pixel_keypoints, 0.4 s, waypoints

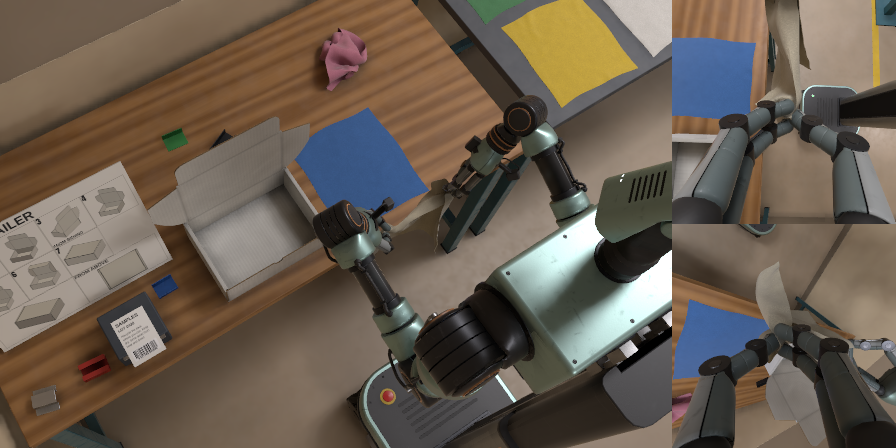R 251 -75 1584, -51 59 63, -27 59 -76, 0, tips 0 -13 143, 12 -2 144, -12 -1 146. L 96 15 1538, 40 6 92, 54 79 -29, 0, tips 0 13 143, 12 2 144, -12 4 145. Base. Camera 2476, 6 -37 -93

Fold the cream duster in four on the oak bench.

R650393499614442499615451500t500522488i500483489m500480487 Lt500478488i500516490m500517489 B500500500
